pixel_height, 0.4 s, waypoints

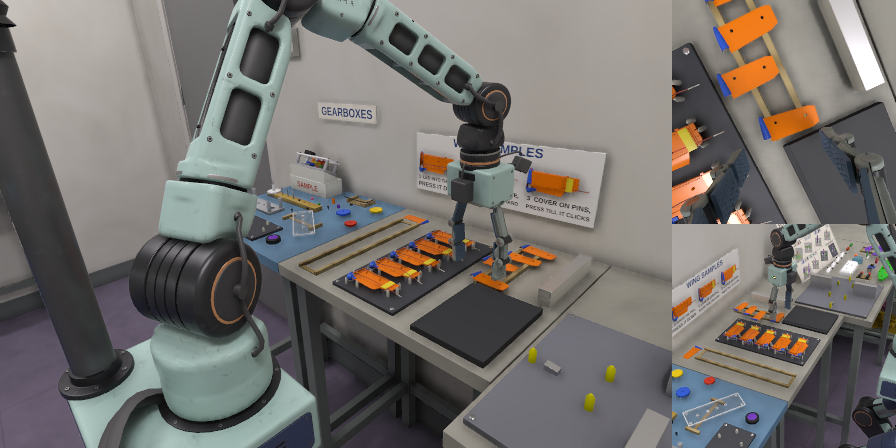R 234 373 692, 4 100 3, 51 0 -86, 82. Base. Camera 423, -3 38 92, 100 7 0

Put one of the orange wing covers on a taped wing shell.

R492260045501504498500 B500500500
